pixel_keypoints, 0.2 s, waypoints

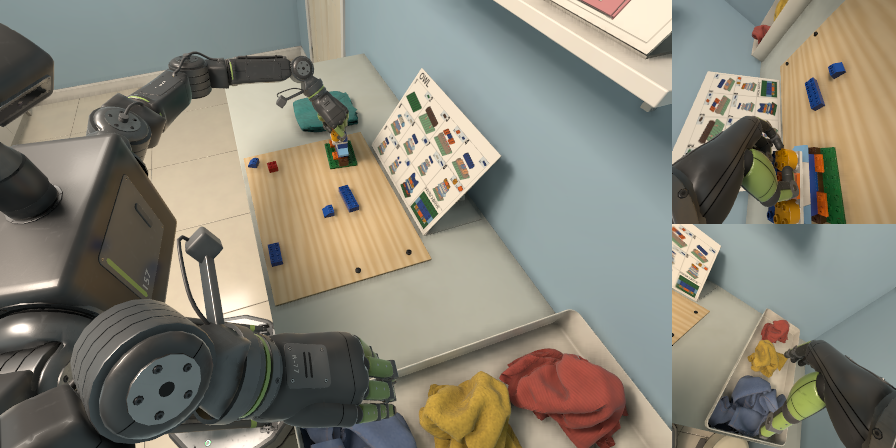R -9 173 377, 3 60 80, 99 -15 7, 96, tips 15 -12 123, 21 106 124, 4 106 125, -13 107 122, -28 104 102. L 2 -281 1078, 23 43 87, -65 -60 47, 16, tips 18 -25 107, 17 -67 108, 6 -45 63, -11 -43 56, -22 -42 51. Base. Camera 820, -3 -60 -80

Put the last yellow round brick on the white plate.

R484680500 L491327501498366497502370504t500497499i501506498m500500501r500500500l501500500 B500500500
